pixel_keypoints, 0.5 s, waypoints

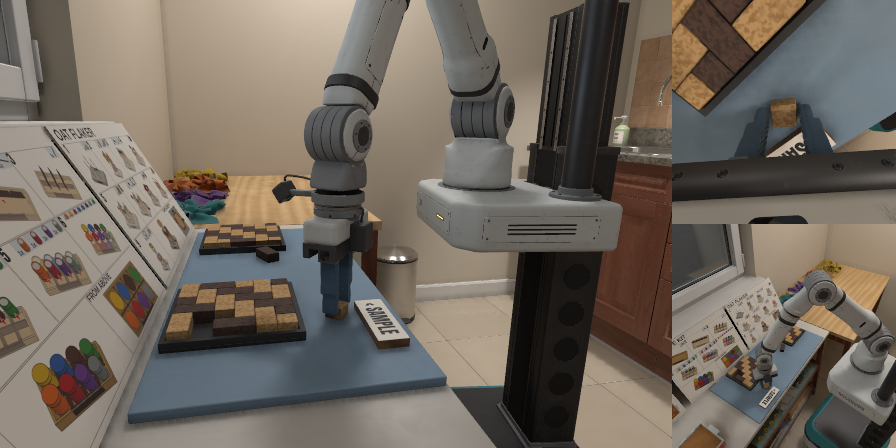R 1 104 605, -1 97 23, 42 -21 88, 31. Camera 278, 1 -97 -23

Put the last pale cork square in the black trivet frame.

R501487501497617524502609478
